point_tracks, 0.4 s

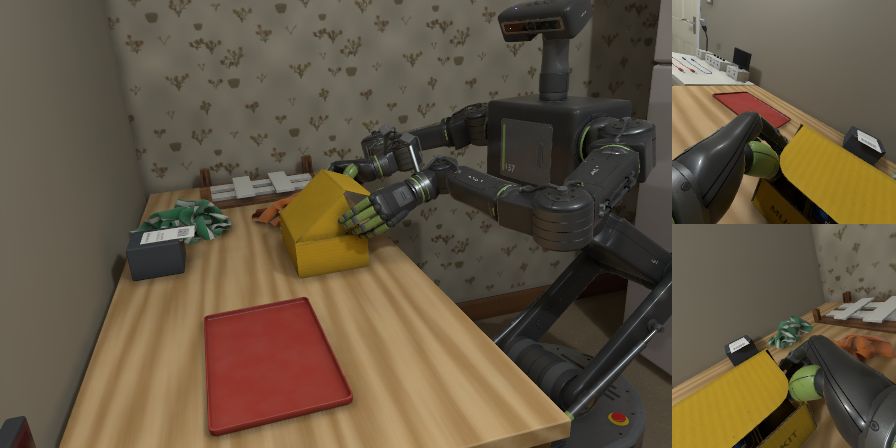R -27 -75 1260, -60 71 -37, -75 -34 56, 0, tips 20 44 123, 21 61 128, 3 55 125, -12 49 120, -28 50 109. L 25 -10 1067, -80 46 38, 36 -15 92, 0, tips 20 -42 123, 19 -59 128, 5 -54 125, -12 -46 119, -27 -49 109. Base. Camera 456, -8 -94 -33
0: (353.0, 159.1, 1.305)
1: (326.9, 193.1, 1.255)
2: (320.8, 190.5, 1.266)
3: (0.020, 0.044, 0.123)
4: (0.021, 0.061, 0.128)
5: (0.003, 0.055, 0.125)
6: (-0.012, 0.049, 0.120)
7: (-0.028, 0.050, 0.109)
10: (396.7, 190.1, 1.021)
11: (348.8, 217.6, 1.076)
12: (345.5, 219.0, 1.058)
13: (0.020, -0.042, 0.123)
14: (0.019, -0.059, 0.128)
15: (0.005, -0.054, 0.125)
16: (-0.012, -0.046, 0.119)
17: (-0.027, -0.049, 0.109)
base: (0.000, 0.000, 0.000)

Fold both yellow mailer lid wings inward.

0: (352.1, 161.2, 1.304)
1: (327.5, 196.3, 1.253)
2: (321.2, 193.9, 1.264)
3: (0.020, 0.043, 0.123)
4: (0.021, 0.062, 0.128)
10: (395.0, 192.0, 1.024)
11: (348.4, 219.6, 1.083)
12: (344.9, 221.1, 1.064)
13: (0.020, -0.041, 0.123)
14: (0.019, -0.060, 0.128)
15: (0.005, -0.055, 0.126)
16: (-0.012, -0.047, 0.120)
17: (-0.027, -0.050, 0.109)
